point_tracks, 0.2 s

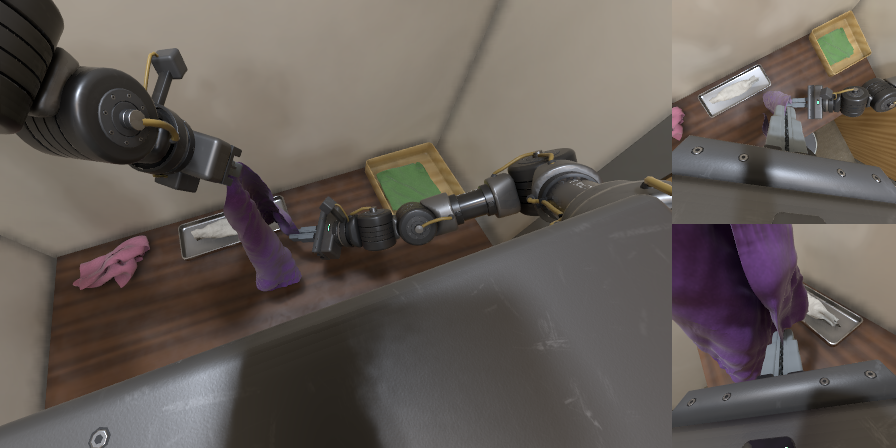R -96 28 709, -87 8 49, 17 -88 45, 2. L -157 -84 440, 20 1 98, 93 32 -19, 2. Base. Camera 821, 0 -46 -89
0: (338.6, 231.2, 0.651)
1: (293.9, 238.6, 0.705)
2: (296.0, 230.4, 0.714)
10: (169.8, 144.8, 0.323)
11: (236.0, 168.8, 0.438)
12: (223.4, 164.7, 0.442)
base: (0.000, 0.000, 0.000)

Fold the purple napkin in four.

0: (340.5, 222.8, 0.638)
1: (297.6, 235.6, 0.698)
2: (299.2, 226.9, 0.708)
10: (147.9, 148.3, 0.324)
11: (223.9, 172.9, 0.437)
12: (211.6, 168.3, 0.442)
